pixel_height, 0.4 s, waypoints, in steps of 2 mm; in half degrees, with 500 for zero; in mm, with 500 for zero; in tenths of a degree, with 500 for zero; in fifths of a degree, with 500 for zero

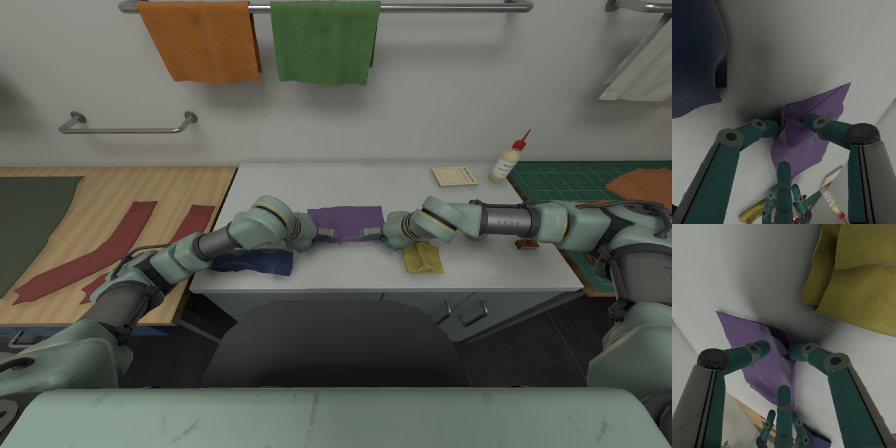R 131 529 375, -27 85 45, -47 29 -83, 48, tips 0 -27 146, 13 8 147, -47 27 147. L -65 529 370, 26 85 45, -49 -28 82, 53, tips 0 34 146, 13 -8 146, -47 -27 147. Base. Head 0 52. Camera 973, 0 79 62, 100 0 0

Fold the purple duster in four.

R384236227496500500505t500493500i500499500m500500500 L310238225497500500501t500499500i500500500m500500500 B500500500
